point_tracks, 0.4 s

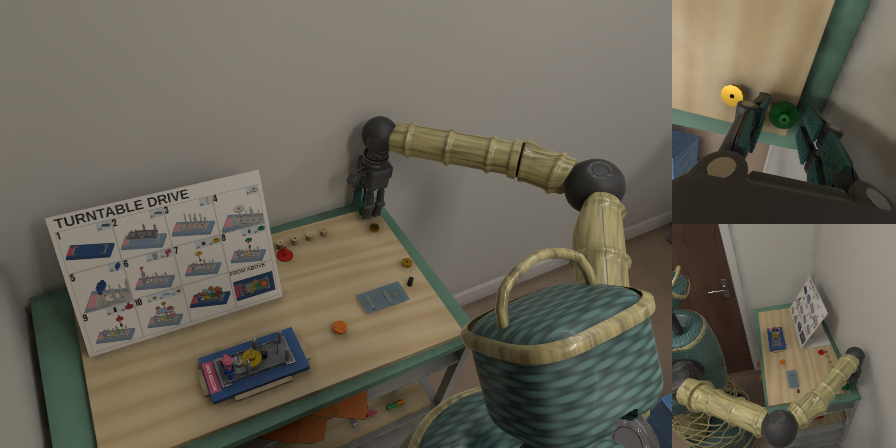R 83 -51 1485, -9 70 71, -42 -67 61, 46. Camera 1059, 8 -70 -71
0: (372.3, 169.5, 1.400)
1: (371.8, 212.1, 1.465)
2: (360.6, 195.9, 1.505)

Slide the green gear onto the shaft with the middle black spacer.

0: (371.9, 171.9, 1.406)
1: (371.5, 214.3, 1.471)
2: (360.3, 198.1, 1.511)
